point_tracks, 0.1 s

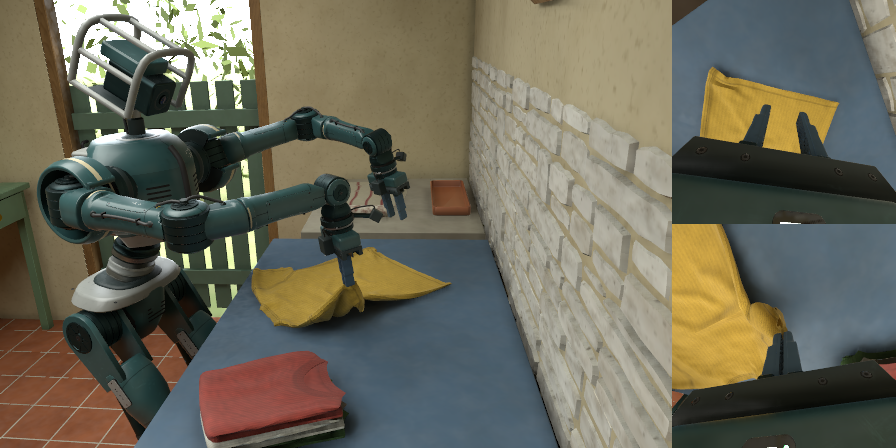R 27 121 1246, 17 92 36, 39 27 -88, 2. L 166 -29 1560, 29 88 39, 59 16 -79, 37. Base. Camera 1449, -4 -95 -32
0: (337.9, 228.3, 1.202)
1: (345.1, 276.7, 1.256)
2: (349.3, 280.3, 1.236)
10: (384.8, 172.6, 1.513)
11: (403.0, 214.0, 1.537)
12: (388.8, 211.0, 1.582)
base: (0.000, 0.000, 0.000)

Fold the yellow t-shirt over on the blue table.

0: (340.7, 226.2, 1.215)
1: (347.3, 274.0, 1.269)
2: (352.1, 277.8, 1.248)
10: (383.3, 171.1, 1.529)
11: (401.4, 212.0, 1.555)
12: (387.0, 209.2, 1.599)
base: (-0.001, -0.002, -0.021)
